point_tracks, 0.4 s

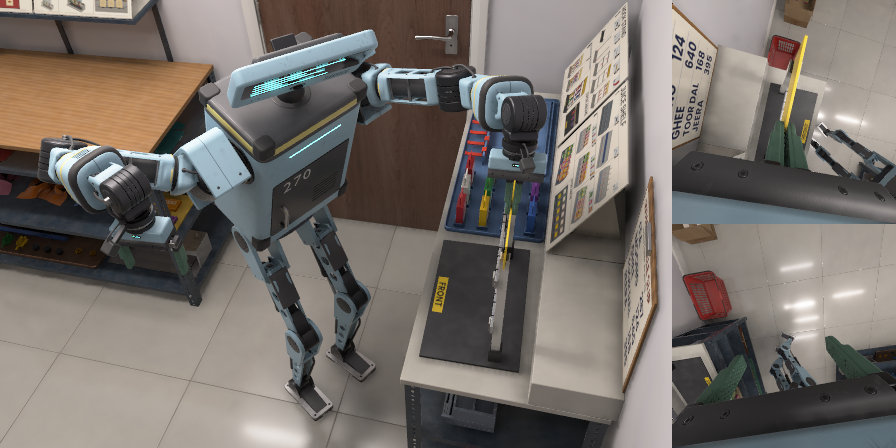R -368 83 1412, 9 71 70, -97 -9 21, 110. L 369 -34 1447, 1 88 48, -96 -12 24, 3. Base. Camera 1448, -10 -71 -70
0: (138.6, 222.0, 1.328)
1: (184.9, 266.6, 1.398)
2: (126.8, 260.4, 1.425)
10: (517.2, 153.8, 1.390)
11: (504.8, 206.1, 1.450)
12: (516.0, 207.4, 1.444)
base: (0.000, 0.000, 0.000)

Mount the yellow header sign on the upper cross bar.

0: (138.6, 222.2, 1.327)
1: (185.0, 266.8, 1.398)
2: (126.8, 260.6, 1.425)
10: (517.0, 154.8, 1.390)
11: (500.6, 206.4, 1.453)
12: (520.1, 208.6, 1.443)
